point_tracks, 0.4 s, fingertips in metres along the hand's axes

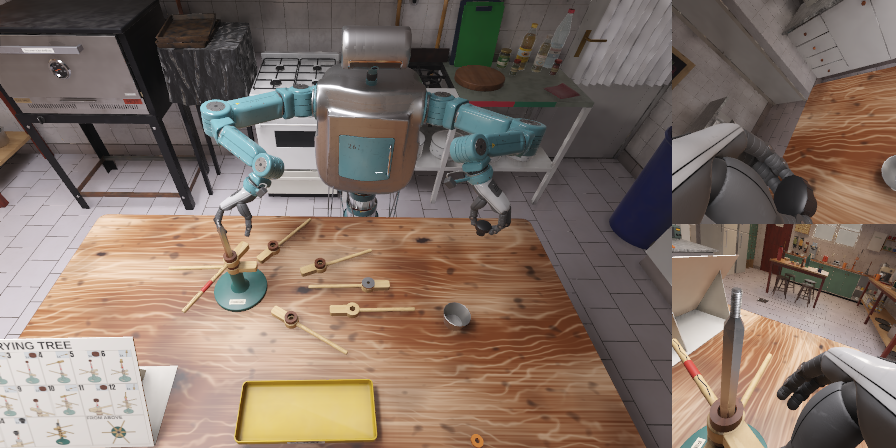R -298 23 1034, -3 94 35, -100 -5 5, 56, tips 15 11 124, 21 83 125, 4 82 125. L 400 4 945, 0 69 73, -81 -43 40, 32, tips 16 -22 124, 21 -70 125, 4 -68 125. Base. Camera 979, 0 -69 -73
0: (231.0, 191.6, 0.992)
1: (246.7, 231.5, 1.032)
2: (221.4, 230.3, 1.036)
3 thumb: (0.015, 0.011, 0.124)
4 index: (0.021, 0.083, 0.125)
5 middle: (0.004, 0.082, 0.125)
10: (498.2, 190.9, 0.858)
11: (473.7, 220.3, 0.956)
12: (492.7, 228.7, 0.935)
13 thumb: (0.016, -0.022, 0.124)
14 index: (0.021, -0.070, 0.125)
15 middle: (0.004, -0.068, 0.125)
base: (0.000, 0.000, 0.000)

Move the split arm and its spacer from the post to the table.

0: (229.6, 193.0, 0.993)
1: (245.1, 233.0, 1.033)
2: (219.8, 231.4, 1.037)
10: (498.3, 190.7, 0.858)
11: (476.5, 221.4, 0.952)
12: (490.1, 227.3, 0.937)
13 thumb: (0.018, -0.043, 0.119)
14 index: (0.020, -0.055, 0.121)
15 middle: (0.004, -0.064, 0.124)
